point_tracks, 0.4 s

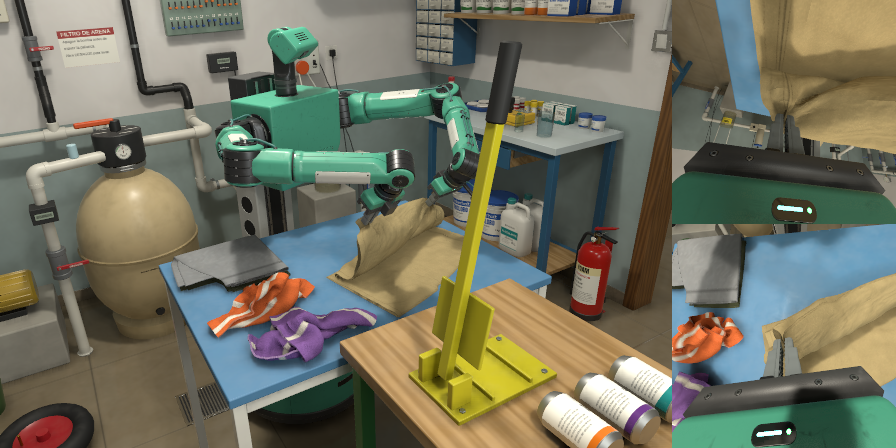R 84 -13 1430, -32 57 76, 79 -29 55, 5. L 301 -71 1701, -37 49 79, -78 29 -55, 4. Base. Camera 1586, -5 -91 -41
0: (384.1, 190.6, 1.339)
1: (363.1, 219.5, 1.424)
2: (370.1, 216.9, 1.437)
10: (450.6, 179.5, 1.607)
11: (427.6, 201.5, 1.695)
12: (432.7, 199.5, 1.708)
base: (0.000, 0.000, 0.000)

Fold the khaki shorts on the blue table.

0: (395.8, 213.4, 1.330)
1: (373.6, 239.3, 1.418)
2: (379.2, 237.0, 1.429)
10: (456.2, 190.2, 1.602)
11: (432.4, 210.4, 1.692)
12: (436.7, 208.6, 1.703)
